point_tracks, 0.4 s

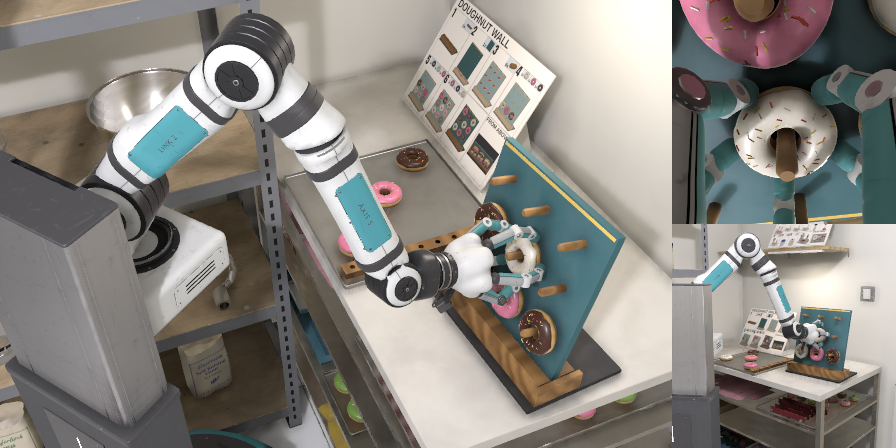R 309 55 1347, 88 -12 46, -3 -98 -20, 71, tips 0 -42 147, 42 -13 147, 26 36 147, -26 36 147, -40 -13 147. Base. Camera 1146, -3 -75 -66
0: (461.4, 266.0, 1.292)
1: (518.9, 281.8, 1.356)
2: (519.6, 229.0, 1.338)
3: (0.000, -0.042, 0.147)
4: (0.042, -0.013, 0.147)
5: (0.026, 0.036, 0.147)
6: (-0.026, 0.036, 0.147)
7: (-0.040, -0.013, 0.147)
base: (0.000, 0.000, 0.000)

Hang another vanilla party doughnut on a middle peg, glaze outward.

0: (461.3, 266.8, 1.293)
1: (518.9, 283.0, 1.356)
2: (519.6, 229.3, 1.338)
3: (0.000, -0.043, 0.147)
4: (0.043, -0.013, 0.147)
5: (0.026, 0.037, 0.147)
6: (-0.026, 0.037, 0.147)
7: (-0.041, -0.013, 0.147)
